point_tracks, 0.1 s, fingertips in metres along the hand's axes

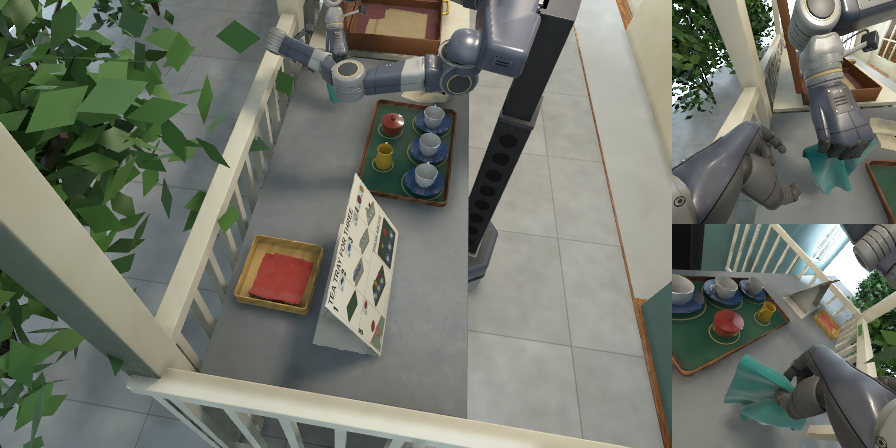R 19 -574 1714, 1 58 82, 12 81 -57, 0, tips 16 40 123, 17 56 124, 7 45 63, -10 43 56, -22 42 51. L -89 -572 1658, 48 43 76, 17 81 -56, 31, tips 15 -15 124, 15 -79 126, 6 -44 74, -10 -40 66, -21 -39 59. Base. Camera 1270, 0 -57 -82
0: (340.4, 37.5, 1.615)
1: (339.9, 65.3, 1.719)
2: (340.6, 68.6, 1.708)
3 thumb: (0.016, 0.040, 0.123)
4 index: (0.017, 0.056, 0.124)
5 middle: (0.007, 0.045, 0.063)
6 ring: (-0.010, 0.043, 0.056)
7 little: (-0.022, 0.042, 0.051)
10: (291.3, 37.4, 1.567)
11: (310.9, 66.6, 1.644)
12: (309.0, 57.7, 1.673)
13 thumb: (0.015, -0.015, 0.124)
14 index: (0.015, -0.079, 0.126)
15 middle: (0.006, -0.044, 0.074)
16 ring: (-0.010, -0.040, 0.066)
17 little: (-0.021, -0.039, 0.059)
base: (0.000, 0.000, 0.000)

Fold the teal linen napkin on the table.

0: (340.7, 37.8, 1.615)
1: (339.9, 65.5, 1.719)
2: (340.7, 68.9, 1.707)
3 thumb: (0.016, 0.045, 0.121)
4 index: (0.017, 0.051, 0.122)
6 ring: (-0.010, 0.043, 0.057)
7 little: (-0.021, 0.042, 0.051)
10: (291.2, 35.2, 1.576)
11: (311.0, 64.4, 1.652)
12: (309.2, 55.6, 1.681)
14 index: (0.015, -0.078, 0.126)
15 middle: (0.006, -0.043, 0.073)
16 ring: (-0.010, -0.040, 0.065)
17 little: (-0.021, -0.039, 0.060)
base: (0.000, 0.000, -0.001)
